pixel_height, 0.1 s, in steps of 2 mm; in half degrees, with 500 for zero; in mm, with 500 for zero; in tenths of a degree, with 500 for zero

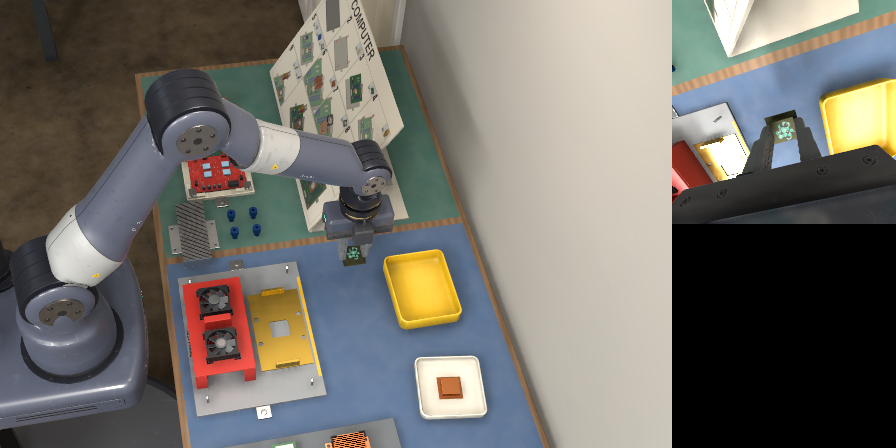R 110 1369 962, -1 100 0, 98 1 21, 29. Base. Camera 2269, 5 80 60, 100 -6 0

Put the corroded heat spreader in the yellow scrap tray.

R379264450500500499490
